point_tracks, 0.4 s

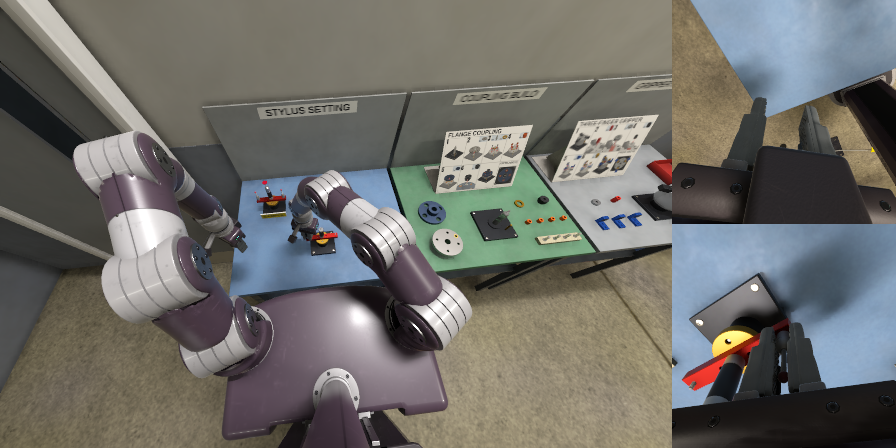R -118 51 945, 1 51 86, -97 -19 12, 13. L -340 74 781, 0 50 87, 88 41 -23, 34. Base. Camera 1793, 0 -50 -86
0: (303.3, 220.3, 0.841)
1: (310.7, 235.9, 0.943)
2: (303.2, 234.3, 0.947)
10: (222.5, 227.8, 0.676)
11: (243.4, 247.7, 0.774)
12: (231.4, 241.0, 0.787)
base: (0.000, 0.000, 0.000)

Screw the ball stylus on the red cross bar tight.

0: (303.3, 220.5, 0.841)
1: (311.8, 237.5, 0.939)
2: (302.1, 232.6, 0.951)
10: (222.5, 227.9, 0.676)
11: (243.4, 247.7, 0.774)
12: (231.4, 241.0, 0.787)
